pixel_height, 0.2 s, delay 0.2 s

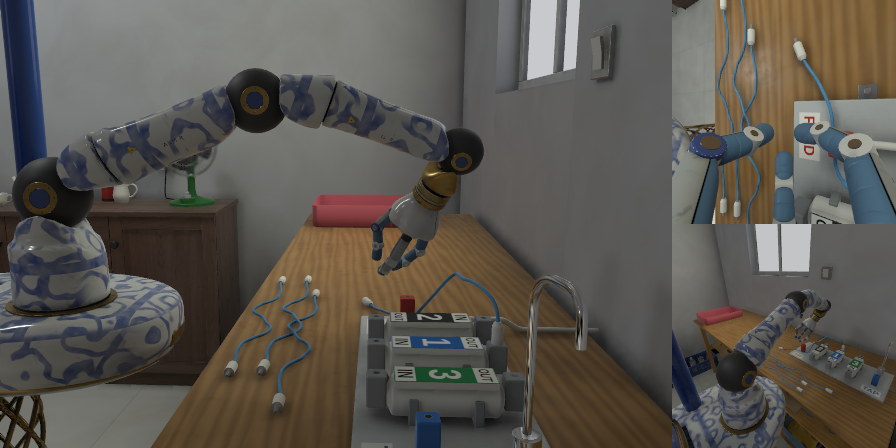R 89 256 1054, -42 81 41, 64 59 -50, 23, tips 0 -19 147, 17 10 147, -17 10 147. Base. Camera 384, 0 17 98, 100 1 0

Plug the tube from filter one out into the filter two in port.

R380273088514548513501t500501500i501500500m499500500 B500500500
